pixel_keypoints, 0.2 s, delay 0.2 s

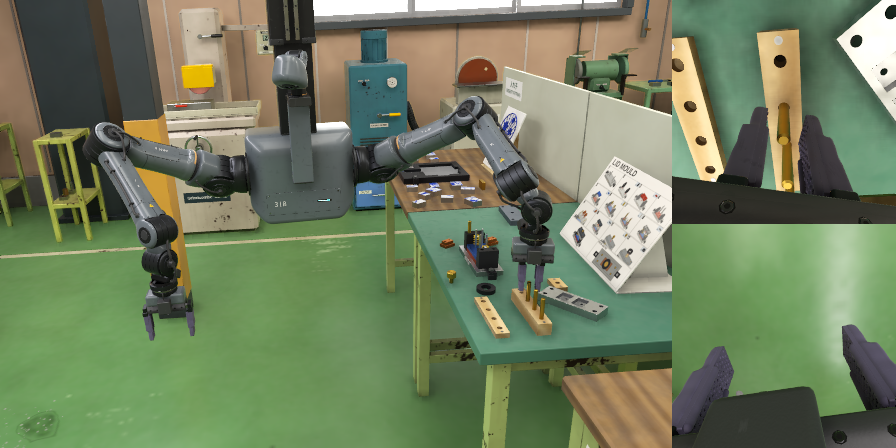R -437 288 1505, 4 93 36, -99 9 -11, 94. L 486 154 1420, 4 93 36, 98 3 -20, 28. Base. Camera 1574, -4 -93 -36

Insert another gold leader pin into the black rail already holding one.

R330600500 L695525501695591503687590499 B500500500
